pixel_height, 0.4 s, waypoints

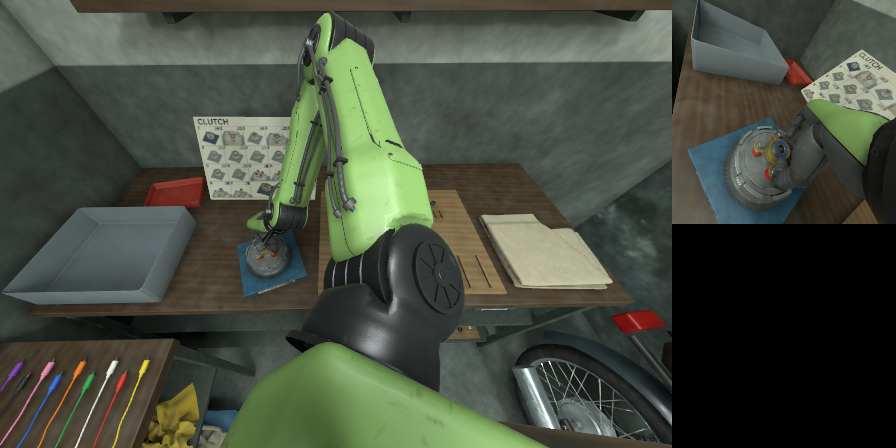R -208 552 356, -8 100 -4, -78 -4 63, 22, tips 17 21 107, 16 73 108, 7 44 74, -10 40 66. Base. Head -66 52. Camera 657, 0 79 61, 100 0 0

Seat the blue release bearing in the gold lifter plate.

R263250108499502499501t500500500i500500500m500500500r500500500 B500500500
